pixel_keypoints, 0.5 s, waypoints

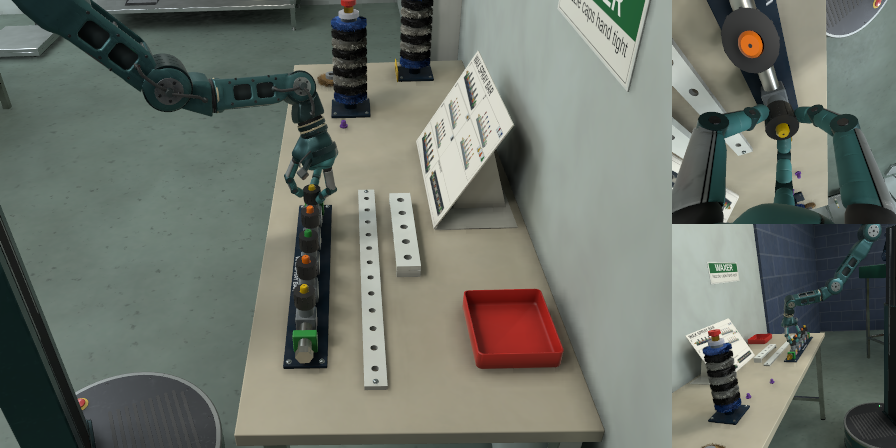R -56 -75 1470, -11 71 70, -69 -56 46, 34, tips 0 -29 152, 20 11 152, -21 12 152. Base. Camera 895, -3 -81 -58

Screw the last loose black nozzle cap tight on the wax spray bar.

R467388497471457500477440499t500512496i486491493m514492493 B500500500
